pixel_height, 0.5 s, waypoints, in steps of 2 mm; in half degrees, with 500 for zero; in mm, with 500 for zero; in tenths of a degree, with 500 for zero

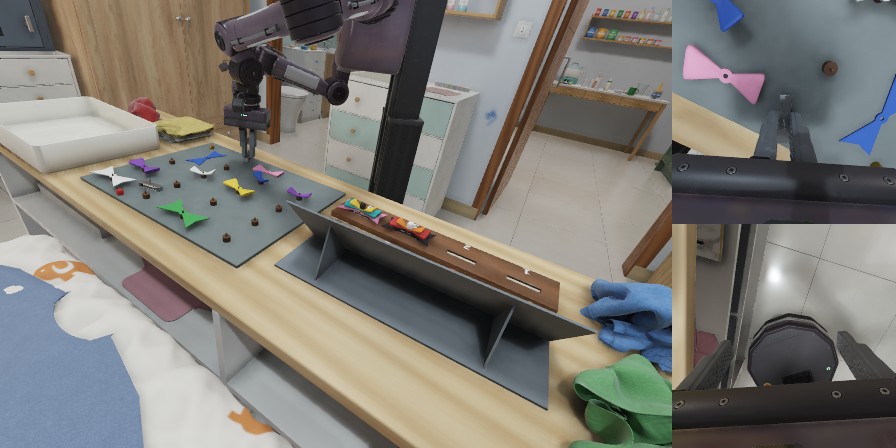R -297 322 1231, 0 100 0, 23 0 97, 110. L -206 333 863, 0 100 0, -100 0 10, 11. Base. Camera 1157, 6 53 85, 99 -12 0

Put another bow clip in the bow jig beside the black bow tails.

R246112418 L251150431500482500490 B500500500
